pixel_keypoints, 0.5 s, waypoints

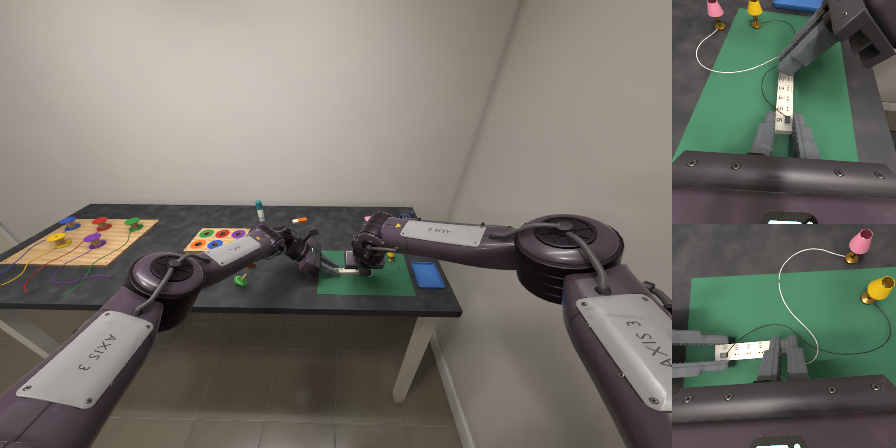R 79 138 759, -1 37 93, 100 -1 2, 7. L -4 149 768, 79 50 36, 1 57 -82, 19. Camera 580, 0 -82 -57

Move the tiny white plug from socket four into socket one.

R528550505520563504525562504 L467543504498573510498563498
